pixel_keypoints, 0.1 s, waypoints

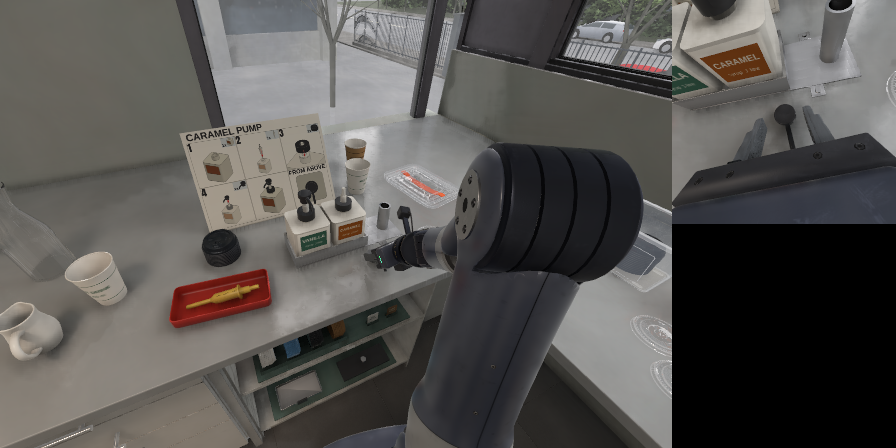R 112 75 758, -35 13 93, 87 -32 37, 54. Base. Head -10 40. Camera 590, 0 -77 -64

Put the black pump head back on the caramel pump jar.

R559538540526547537546534532 B501500500 E502500
